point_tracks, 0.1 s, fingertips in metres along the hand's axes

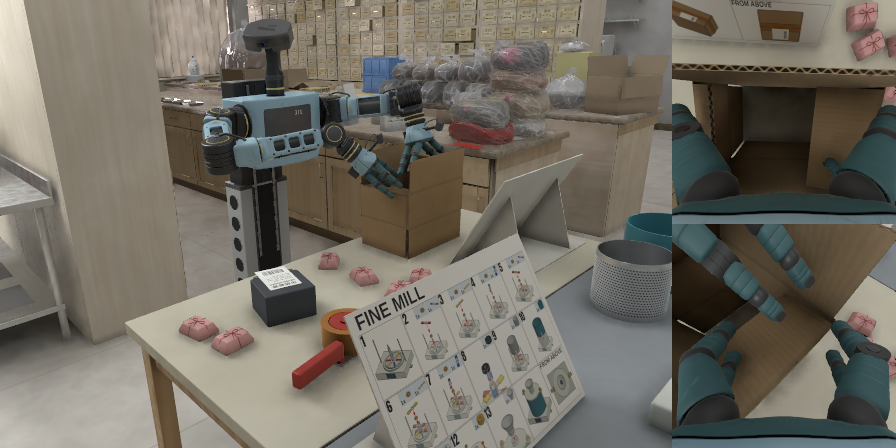R 161 -113 1514, 78 59 19, -3 33 -94, 99, tips 19 -58 131, 19 57 132, -19 58 131, -19 -60 131. L 265 -159 1559, 25 96 11, -71 26 -66, 112, tips 19 95 113, 19 -95 113, -19 -95 112, -19 95 113. Base. Camera 1396, -3 -95 -33
0: (358.8, 157.2, 1.492)
1: (390.1, 177.9, 1.570)
2: (393.2, 188.9, 1.458)
3 thumb: (0.019, -0.058, 0.131)
4 index: (0.019, 0.057, 0.132)
5 middle: (-0.019, 0.058, 0.131)
6 ring: (-0.019, -0.060, 0.131)
10: (416.0, 128.3, 1.547)
11: (411.7, 172.9, 1.516)
12: (438.6, 164.5, 1.603)
13 thumb: (0.019, 0.095, 0.113)
14 index: (0.019, -0.095, 0.113)
15 middle: (-0.019, -0.095, 0.112)
16 ring: (-0.019, 0.095, 0.113)
base: (0.000, 0.000, 0.000)

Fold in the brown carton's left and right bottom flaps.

0: (358.7, 157.5, 1.492)
1: (390.0, 178.3, 1.570)
2: (393.1, 189.2, 1.457)
4 index: (0.019, 0.058, 0.131)
6 ring: (-0.019, -0.057, 0.132)
10: (413.6, 140.0, 1.544)
11: (409.8, 184.8, 1.511)
12: (436.9, 175.8, 1.598)
13 thumb: (0.019, 0.094, 0.114)
14 index: (0.019, -0.095, 0.112)
16 ring: (-0.019, 0.094, 0.112)
